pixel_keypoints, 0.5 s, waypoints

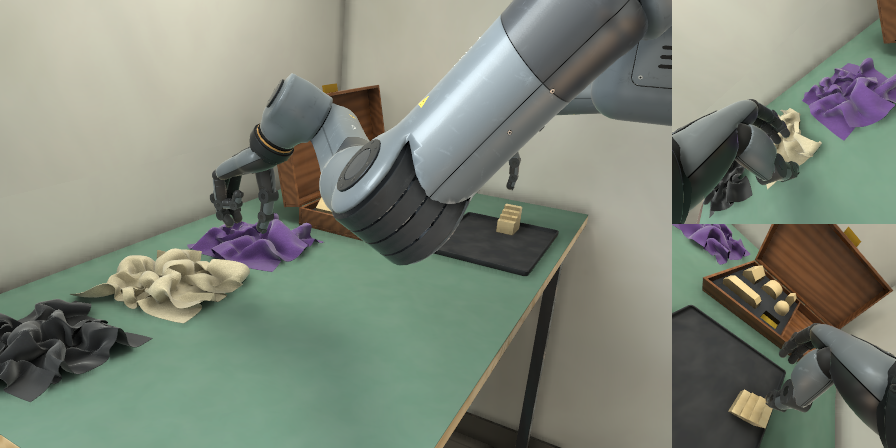R 346 -94 1270, 1 95 32, -85 -16 50, 57, tips 17 10 124, 27 83 125, 6 84 125, -13 40 66. L -141 -7 923, -3 93 36, 86 21 -47, 40, tips 17 -18 124, 26 -75 124, 6 -75 125, -13 -40 66. Base. Camera 1224, 4 -94 -34

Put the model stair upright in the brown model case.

R677386501692471500654463502t500500500i500500500m500500500r500500500 L410382500427498499396486501t500500500i500500500m500500500r500500500
